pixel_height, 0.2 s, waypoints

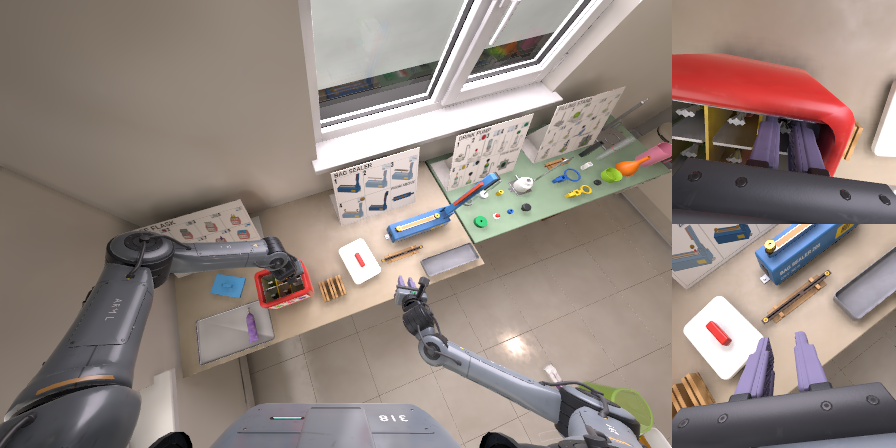R 260 866 107, 11 77 63, 99 0 -17, 26. L -170 908 142, -2 100 5, 94 0 33, 15. Base. Head 0 69. Camera 1074, 0 93 36, 100 0 0

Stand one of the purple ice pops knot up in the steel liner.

R404280208 L293273165500500500515 B500500500
